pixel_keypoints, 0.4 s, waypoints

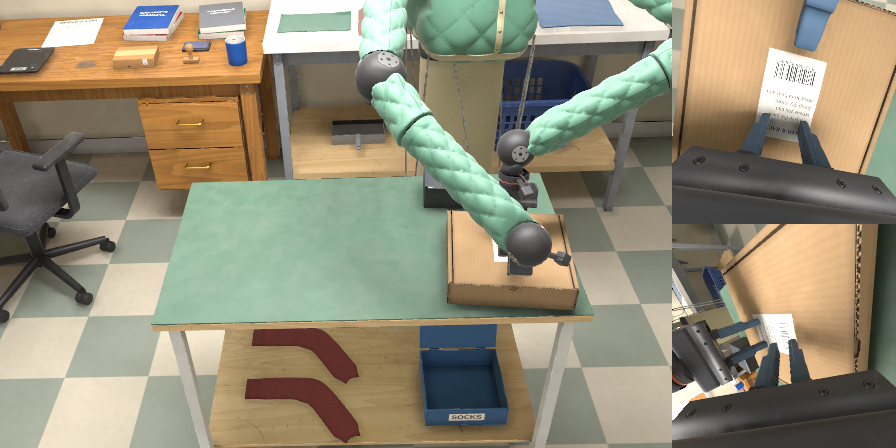R 402 65 1596, 11 12 99, -5 99 -11, 14. L 413 19 1692, 1 92 40, -99 -4 11, 40. Base. Camera 1165, -4 -78 -62

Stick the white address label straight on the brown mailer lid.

R673520482665513484664541483 L675442502658511501683512501 B500500500
